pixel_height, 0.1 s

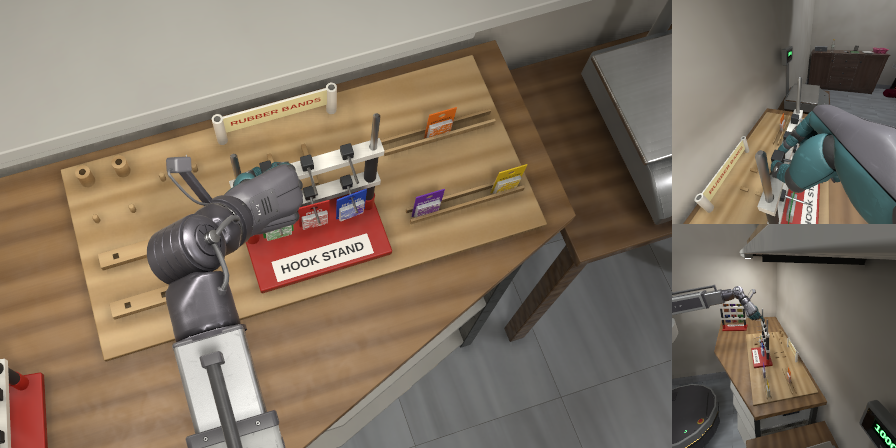R -87 1054 491, -15 78 61, 96 -3 28, 0, tips 15 37 122, 16 63 122, 7 32 70, -8 29 64, -17 31 57. Camera 1324, 1 93 37, 100 -1 0

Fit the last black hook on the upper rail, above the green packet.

R262173267500501500501t501512496i502489497m500500501r500500498l501500501
